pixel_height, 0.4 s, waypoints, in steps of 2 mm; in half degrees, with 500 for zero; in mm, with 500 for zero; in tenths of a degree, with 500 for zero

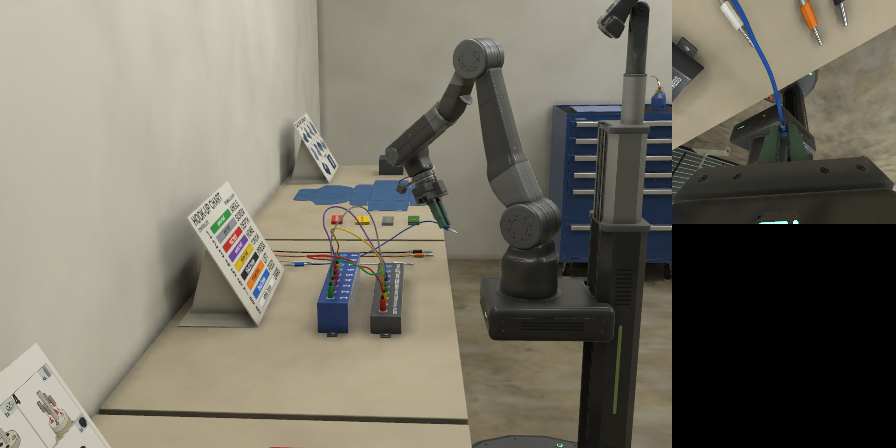R 292 558 2152, 37 87 -33, 59 6 81, 13. Base. Camera 1487, -1 25 97, 100 2 0

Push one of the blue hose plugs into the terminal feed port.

R439225474488475561488 B500500500
